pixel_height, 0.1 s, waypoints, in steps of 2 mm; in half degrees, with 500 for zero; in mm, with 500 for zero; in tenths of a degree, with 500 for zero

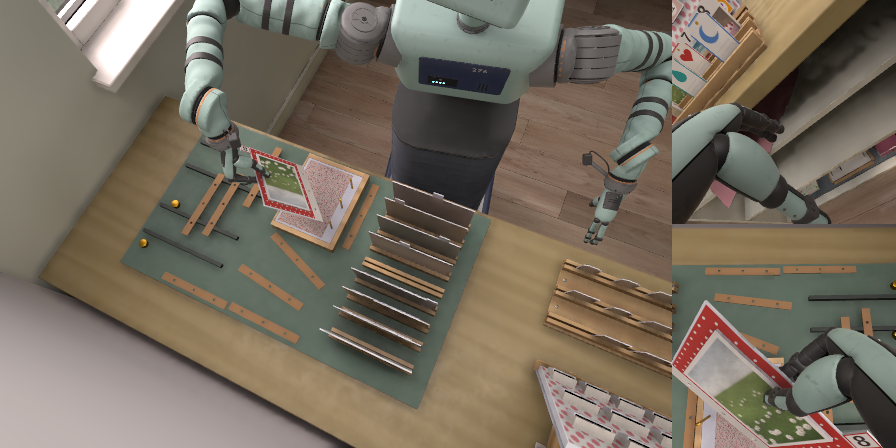R -244 850 459, 71 70 -1, -63 64 -43, 0, tips 12 31 105, 17 44 106, 3 44 106. L 520 1111 430, 0 100 1, 26 -1 96, 81, tips 13 10 103, 18 -89 104, 3 -90 105. Base. Camera 1832, -10 92 37, 99 10 0

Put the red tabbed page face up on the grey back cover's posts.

R252167487507517480501t501513496i499491497m501495498 L590221360499500500500 B501500500
